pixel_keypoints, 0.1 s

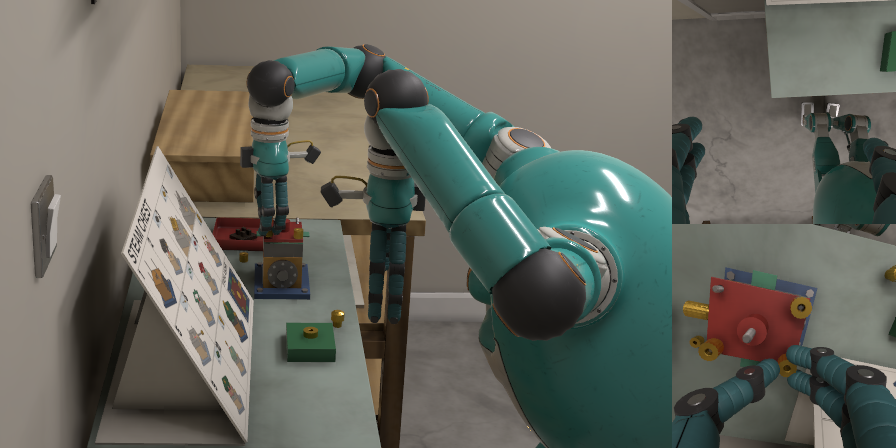R -111 0 1828, -4 93 36, 32 35 -88, 5, tips 0 -12 145, 12 10 146, -12 10 147. L 60 74 1385, -4 93 37, 4 -37 93, 126, tips 0 75 145, 12 -74 147, -12 -74 147. Camera 792, 4 -93 -36

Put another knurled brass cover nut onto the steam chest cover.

R433394501433495500432502502t500508497i500494498m500494497 L553452500
